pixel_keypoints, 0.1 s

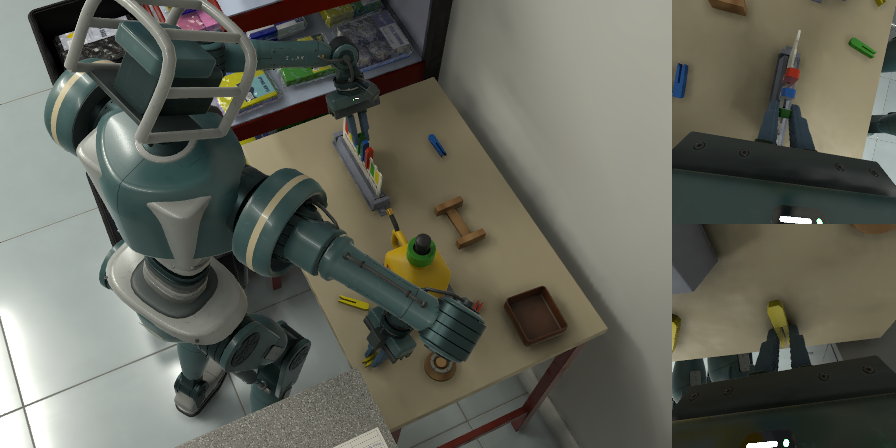R 80 282 1678, -31 64 71, 53 73 -43, 15. L 57 -201 1839, 20 83 53, -91 36 -23, 15. Base. Camera 1596, 1 -52 -86

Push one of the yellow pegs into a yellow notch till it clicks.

R557651500534691498539703502 L514300501519372502527368500 B500500500
